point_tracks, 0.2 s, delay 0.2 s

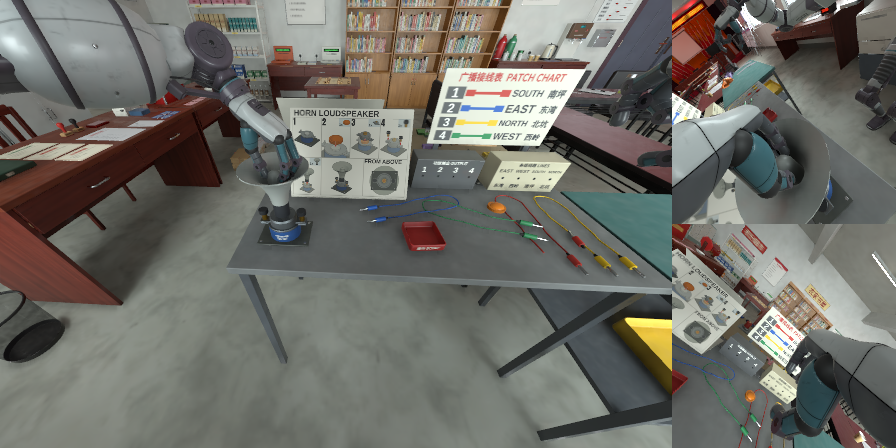R 461 -133 347, 18 43 89, 1 -90 43, 40, tips 22 17 145, 22 99 147, 9 54 93. L -152 -123 547, -2 75 66, -96 -20 20, 26, tips 20 -34 153, 29 -80 154, 5 -80 154. Base. Camera 1273, 0 -75 -66
0: (743.5, 51.5, 0.241)
1: (644.0, 151.8, 0.334)
2: (622.2, 123.5, 0.360)
3: (0.022, 0.017, 0.145)
4: (0.022, 0.099, 0.147)
5: (0.009, 0.054, 0.093)
10: (263.5, 121.1, 0.467)
11: (264.4, 171.2, 0.551)
12: (281.5, 174.2, 0.542)
13: (0.020, -0.034, 0.153)
14: (0.029, -0.080, 0.154)
15: (0.005, -0.080, 0.154)
base: (0.000, 0.000, 0.000)

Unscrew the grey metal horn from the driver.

0: (742.9, 51.7, 0.241)
1: (644.0, 152.0, 0.334)
2: (622.1, 123.6, 0.360)
3: (0.021, 0.017, 0.145)
4: (0.021, 0.099, 0.146)
10: (263.7, 121.6, 0.467)
11: (267.4, 174.5, 0.542)
12: (280.2, 172.0, 0.551)
13: (0.025, -0.074, 0.137)
14: (0.029, -0.057, 0.145)
15: (0.006, -0.069, 0.149)
